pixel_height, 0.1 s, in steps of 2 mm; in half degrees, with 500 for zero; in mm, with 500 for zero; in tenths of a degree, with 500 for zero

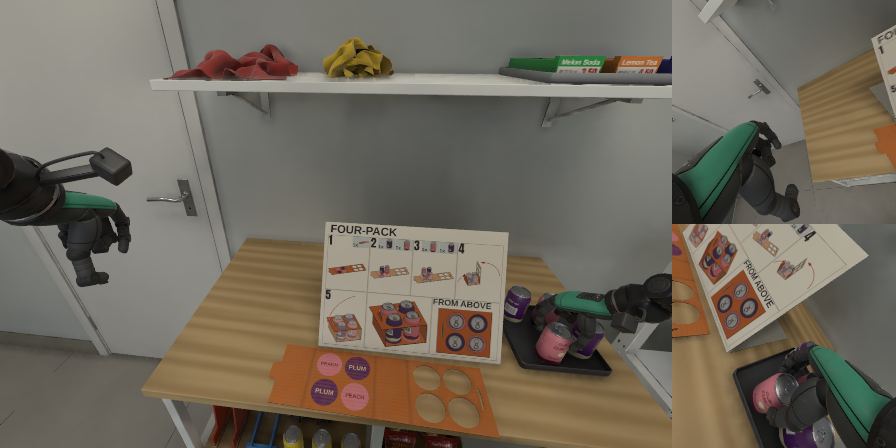R 489 535 440, 0 100 0, -48 0 88, 50, tips 15 13 125, 24 77 126, 6 80 126, -10 40 66, -22 39 60. L -315 263 336, 0 100 -1, 21 -1 -98, 37, tips 15 -11 112, 15 -82 113, 6 -43 74, -10 -41 66, -21 -39 59. Base. Camera 1468, 0 50 87, 100 0 0

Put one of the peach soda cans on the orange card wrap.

R557333467500500500487t500511498i500494499m500493498r500500498l501500498 L114264602500500500501t499500499i500500500m500500500r500500500l500500500 B500500500
